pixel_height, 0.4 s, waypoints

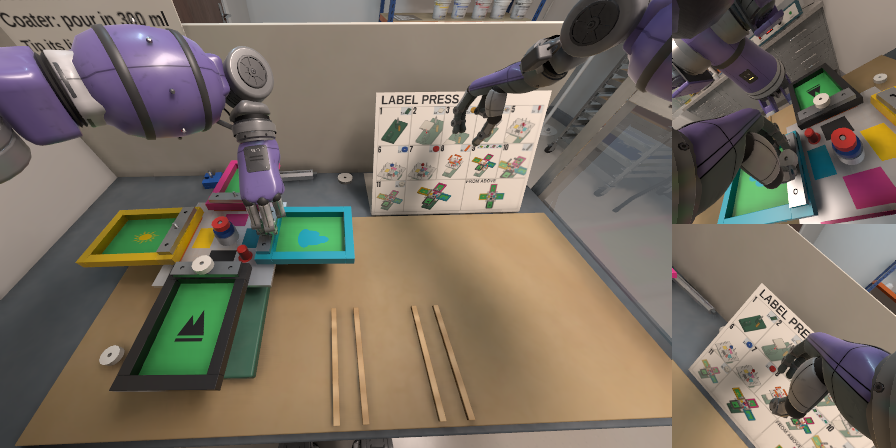R 281 238 454, 0 100 0, -29 0 96, 39, tips 15 20 124, 24 73 125, 6 74 125, -10 40 66. L -128 314 276, 0 100 0, -22 0 97, 21, tips 18 -31 124, 23 -69 125, 5 -65 124, -10 -40 62. Base. Head -2 50. Camera 467, 0 76 65, 100 0 0

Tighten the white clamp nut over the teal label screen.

R467132229500500500501t500499500i500500500m500500500r500500500 L266219153501562501483t499471488i499516495m500513495r500499496 B500500500 E500500
